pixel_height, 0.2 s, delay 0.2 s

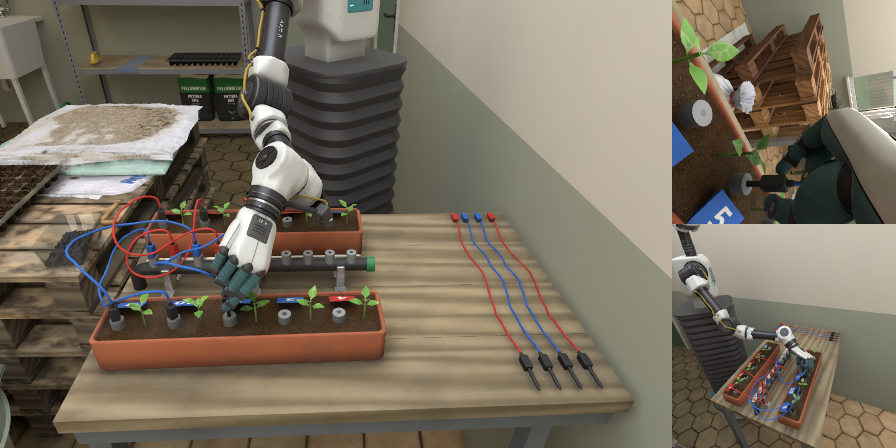R -162 473 531, -54 82 -21, 18 -13 -97, 10, tips 14 30 124, 15 64 126, 6 44 67, -10 41 60, -22 40 54. Base. Camera 586, 1 53 85, 100 -1 0

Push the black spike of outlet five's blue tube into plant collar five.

R224290127521496448498t501501500i500500500m500499507r500500505l500500503 B500500500
